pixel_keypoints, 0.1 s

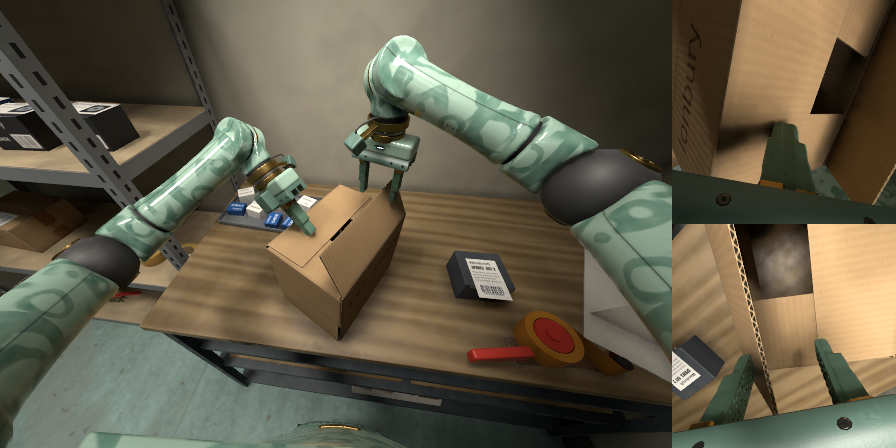R 90 -72 479, 2 71 71, -85 -36 38, 56. L -59 10 476, 58 76 28, 63 -20 -75, 0. Base. Head 3 45. Camera 577, 0 -71 -71

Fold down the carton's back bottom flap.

R536374545545460542516444534 L436440506475506505470509505 B500500500
